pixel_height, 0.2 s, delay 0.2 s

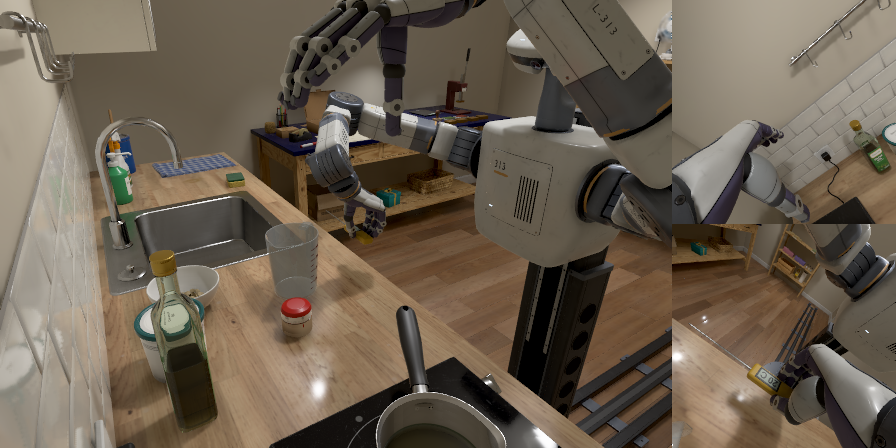R 48 437 909, -7 99 10, 82 0 57, 20, tips 17 30 124, 20 65 126, 3 63 125, -12 62 122, -27 60 109. L 8 68 412, -30 94 -15, 85 34 41, 96, tips 15 12 123, 21 -106 124, 4 -106 125, -13 -107 122, -28 -104 102. Base. Camera 554, -1 42 91, 100 2 0

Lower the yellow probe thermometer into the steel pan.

R359217153500500500485t501532486i500479493m501491496r500495498l500501500 L345109486 B500500500
